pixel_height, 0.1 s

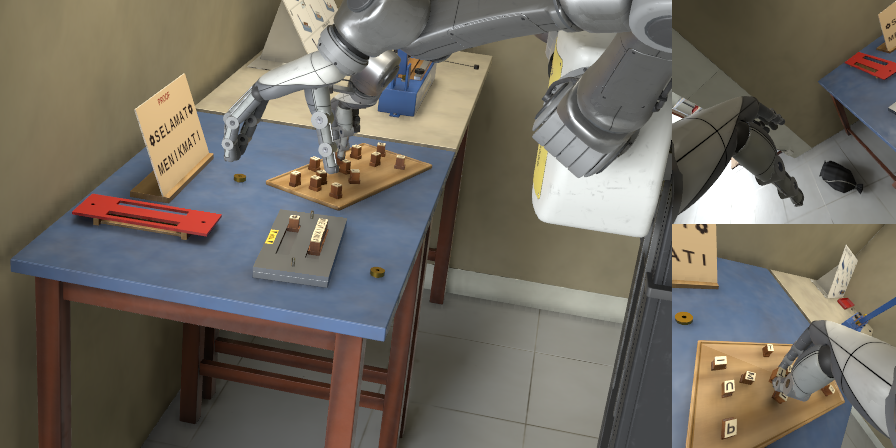R 72 743 2085, 0 100 0, -28 0 96, 3, tips 16 36 134, 17 64 135, 7 48 72, -11 45 63. L -22 481 1317, 0 100 0, 98 0 -21, 104, tips 9 10 133, 25 -112 135, 6 -113 135, -11 -113 131. Base. Camera 815, 3 40 92, 100 -9 0

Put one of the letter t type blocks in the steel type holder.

R336153077500523501497t502517494i503484494m500500497r500501498 L283154333500500500500 B500500500
